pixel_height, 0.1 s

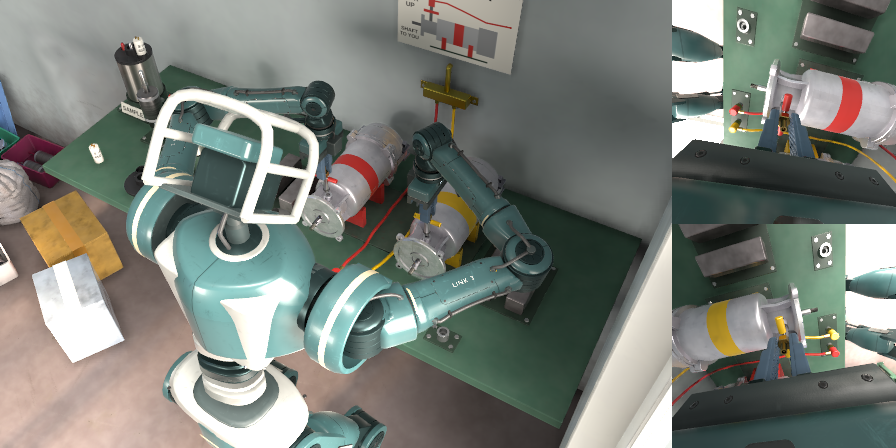R 139 1094 995, 1 100 0, -53 0 -85, 15. L -89 1094 1141, -1 100 -1, 53 1 85, 15. Base. Camera 1328, -4 75 66, 100 6 0

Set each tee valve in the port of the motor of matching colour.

R427215224501500501485 L324173222500500500485 B500500500
